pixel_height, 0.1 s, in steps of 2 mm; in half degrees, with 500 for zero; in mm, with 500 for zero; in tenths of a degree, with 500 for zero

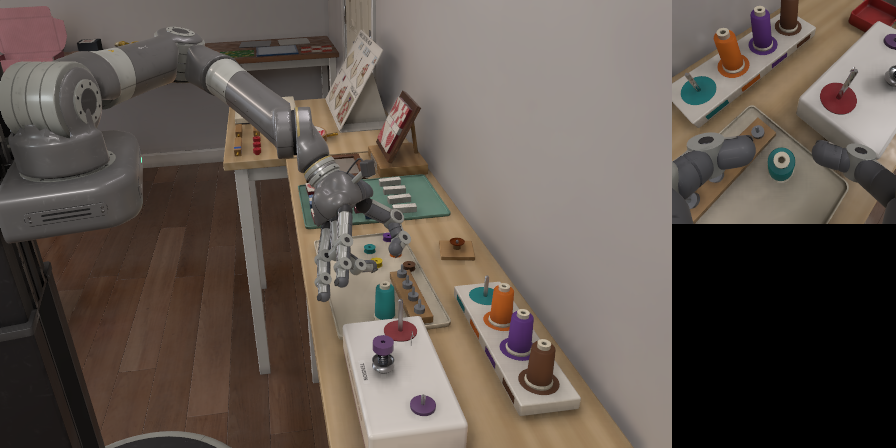R 65 514 858, 55 68 -49, -67 0 -74, 46, tips 0 -36 158, 30 125 157, 0 34 160, -30 124 157. Base. Camera 1485, -2 46 89, 100 4 0

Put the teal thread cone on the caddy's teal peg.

R385273472500500501499t500500499i500500500m500500500r500499501 B500500500
